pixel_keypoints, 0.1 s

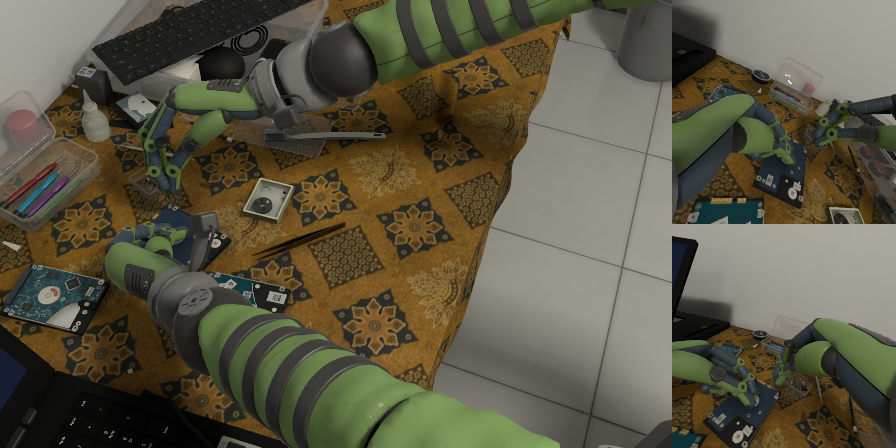R -191 -51 883, -47 75 48, -87 -49 -9, 0, tips 15 38 145, 23 48 143, 6 52 144. L -191 13 882, 9 -28 96, 100 4 -8, 0, tips 15 -33 146, 20 -51 144, 1 -33 81. Camera 1453, 0 -63 -78

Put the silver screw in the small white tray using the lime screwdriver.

R374304506346440503330429502t502518497i498492497m499485492 L303568503345517503329516503t497502500i499500500m500500500
